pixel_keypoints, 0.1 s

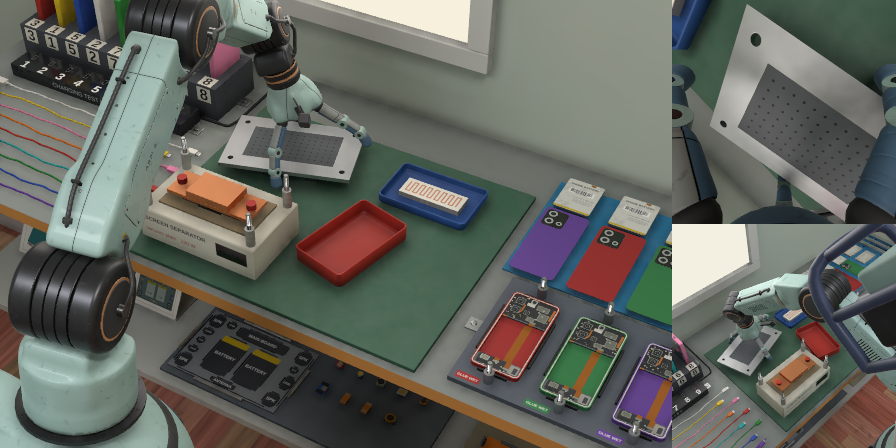R -35 -125 1933, 33 75 57, -91 11 39, 142, tips 0 -96 138, 83 48 138, -83 48 137. Base. Camera 1222, -2 -75 -66

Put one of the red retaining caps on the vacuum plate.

R455306500t500499500i500500500m500500500 B500500500
